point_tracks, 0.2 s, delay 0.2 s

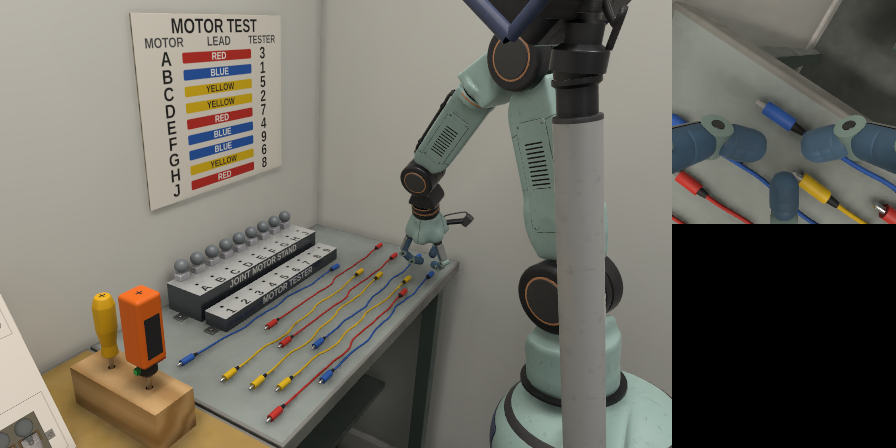R 219 90 1250, 16 77 61, -52 59 -62, 23, tips 0 -20 132, 17 10 133, -17 10 133. Base. Camera 587, 3 -93 -37
0: (425.5, 221.6, 1.177)
1: (432.0, 255.3, 1.264)
2: (424.4, 267.1, 1.237)
3: (0.000, -0.020, 0.132)
4: (0.017, 0.010, 0.133)
5: (-0.017, 0.010, 0.133)
base: (0.000, 0.000, 0.000)

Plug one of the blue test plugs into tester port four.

0: (427.7, 231.6, 1.203)
1: (433.2, 263.5, 1.291)
2: (426.0, 275.5, 1.264)
3: (0.000, -0.020, 0.133)
4: (0.018, 0.010, 0.133)
5: (-0.018, 0.010, 0.133)
